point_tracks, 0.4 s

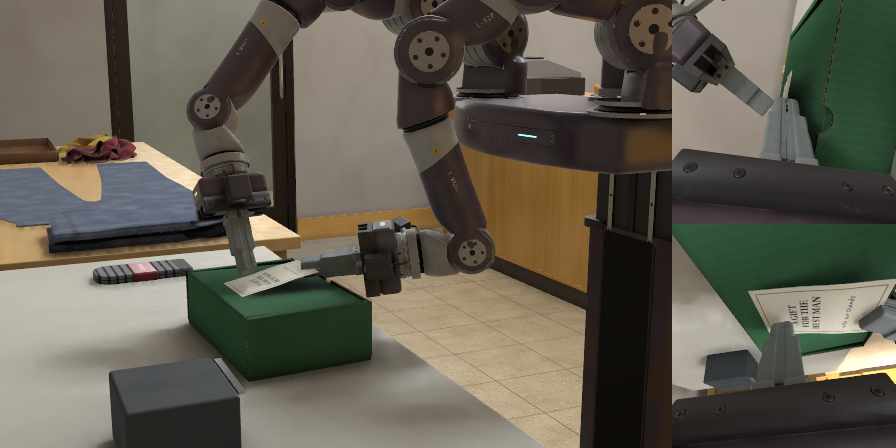R -122 54 1187, 24 94 -26, 90 -12 41, 0. L -36 59 1222, -99 12 7, 14 95 27, 0. Base. Camera 1204, -1 -98 -20
0: (227.0, 181.3, 1.218)
1: (238.1, 263.9, 1.183)
2: (252.0, 261.9, 1.191)
10: (394.7, 255.2, 1.213)
11: (310.5, 272.3, 1.225)
12: (308.4, 258.6, 1.220)
base: (0.000, 0.000, 0.000)

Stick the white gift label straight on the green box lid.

0: (229.6, 197.9, 1.209)
1: (240.0, 281.5, 1.173)
2: (254.3, 279.5, 1.182)
10: (396.2, 259.4, 1.214)
11: (312.2, 276.6, 1.226)
12: (310.0, 263.2, 1.221)
